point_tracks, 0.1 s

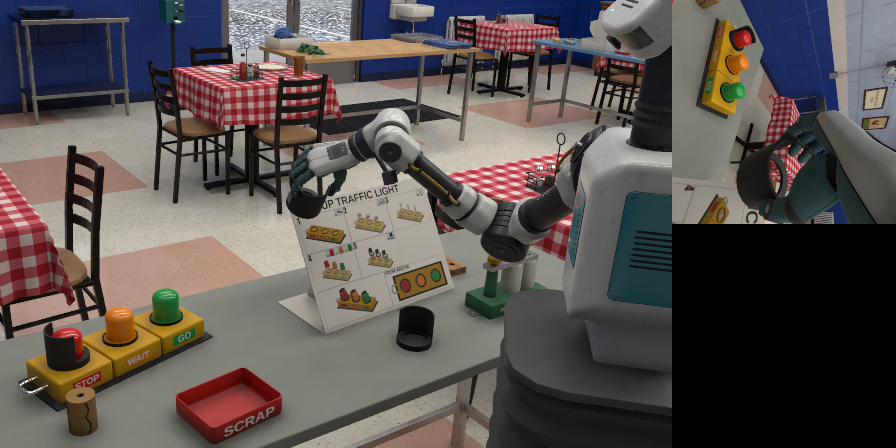R -49 -71 1590, -35 55 76, -92 -3 -40, 64, tips 15 5 124, 21 89 125, 4 80 125, -12 77 122, -28 79 109. Base. Camera 854, 4 -93 -37
0: (331.5, 154.7, 1.499)
1: (330.3, 190.4, 1.607)
2: (293.6, 188.6, 1.573)
3: (0.015, 0.005, 0.124)
4: (0.021, 0.089, 0.125)
5: (0.004, 0.080, 0.125)
6: (-0.012, 0.077, 0.122)
7: (-0.028, 0.079, 0.109)
base: (0.000, 0.000, 0.000)

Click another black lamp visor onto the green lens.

0: (330.7, 154.6, 1.497)
1: (326.3, 190.2, 1.602)
2: (296.3, 188.8, 1.574)
3: (0.016, 0.019, 0.124)
4: (0.020, 0.077, 0.125)
5: (0.004, 0.079, 0.125)
base: (0.024, 0.023, -0.030)
